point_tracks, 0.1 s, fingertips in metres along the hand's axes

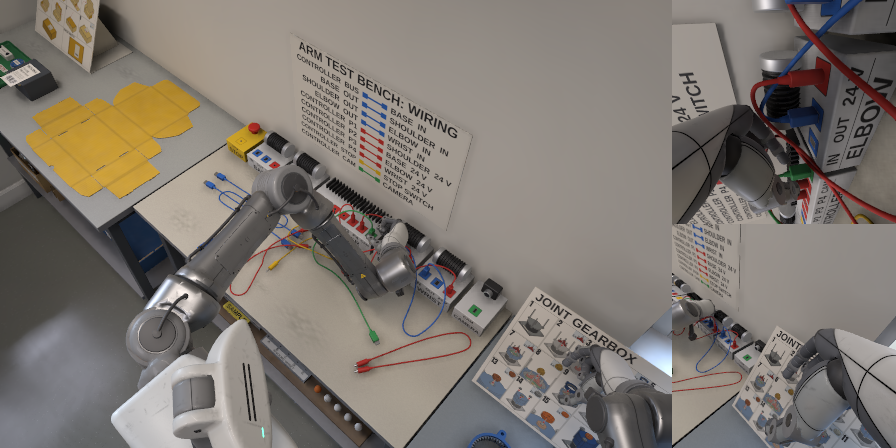R 419 284 962, -32 47 82, 37 -74 57, 36, tips 13 16 134, 16 88 135, 7 47 81, -11 43 71. L 110 24 1460, -58 -17 80, -70 61 -38, 13, tips 15 -30 134, 17 -72 135, 7 -47 77, -11 -44 71. Base. Camera 2058, 0 -61 -79
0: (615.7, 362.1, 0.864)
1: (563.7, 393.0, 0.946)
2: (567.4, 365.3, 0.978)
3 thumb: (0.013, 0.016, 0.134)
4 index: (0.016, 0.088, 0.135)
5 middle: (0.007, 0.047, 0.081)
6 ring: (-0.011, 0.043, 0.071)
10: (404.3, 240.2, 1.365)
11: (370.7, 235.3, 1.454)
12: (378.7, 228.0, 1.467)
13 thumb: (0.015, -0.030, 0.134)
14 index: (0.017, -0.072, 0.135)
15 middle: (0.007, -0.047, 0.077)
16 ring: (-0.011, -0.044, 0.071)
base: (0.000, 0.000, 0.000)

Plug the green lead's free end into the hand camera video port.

0: (615.8, 362.5, 0.864)
1: (564.3, 389.8, 0.951)
2: (567.1, 368.8, 0.975)
3 thumb: (0.014, 0.025, 0.134)
4 index: (0.016, 0.077, 0.135)
5 middle: (0.007, 0.047, 0.080)
10: (408.1, 239.6, 1.337)
11: (373.5, 234.7, 1.427)
12: (381.6, 227.3, 1.439)
13 thumb: (0.016, -0.030, 0.134)
14 index: (0.016, -0.070, 0.135)
15 middle: (0.007, -0.047, 0.079)
